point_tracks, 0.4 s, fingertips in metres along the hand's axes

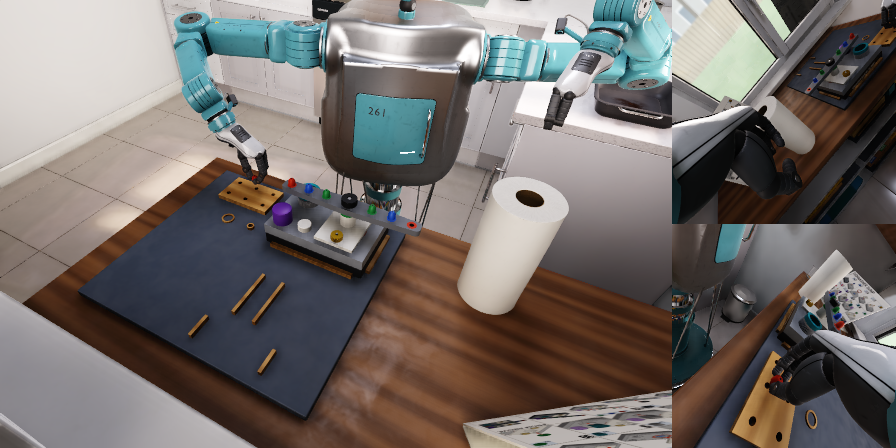R -203 -119 972, -2 73 68, 85 37 -37, 8, tips 15 35 124, 24 58 125, 7 56 125. L 417 -190 758, -2 73 69, 62 -53 58, 12, tips 17 -27 106, 18 -66 108, 7 -43 74. Base. Camera 650, 2 -73 -68
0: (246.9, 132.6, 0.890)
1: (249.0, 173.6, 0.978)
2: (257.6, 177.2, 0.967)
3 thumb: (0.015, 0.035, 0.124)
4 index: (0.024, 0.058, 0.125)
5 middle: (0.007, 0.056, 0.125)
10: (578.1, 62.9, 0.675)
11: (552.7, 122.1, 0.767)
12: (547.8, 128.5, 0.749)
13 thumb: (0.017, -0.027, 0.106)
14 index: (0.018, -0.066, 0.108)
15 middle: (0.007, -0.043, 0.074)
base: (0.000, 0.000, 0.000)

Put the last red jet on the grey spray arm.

0: (255.4, 105.2, 0.822)
1: (258.1, 152.4, 0.907)
2: (264.8, 155.1, 0.900)
3 thumb: (0.016, 0.040, 0.123)
4 index: (0.023, 0.054, 0.124)
5 middle: (0.007, 0.054, 0.124)
10: (578.1, 62.9, 0.675)
11: (552.7, 122.0, 0.767)
12: (547.8, 128.5, 0.748)
13 thumb: (0.017, -0.027, 0.107)
15 middle: (0.007, -0.044, 0.074)
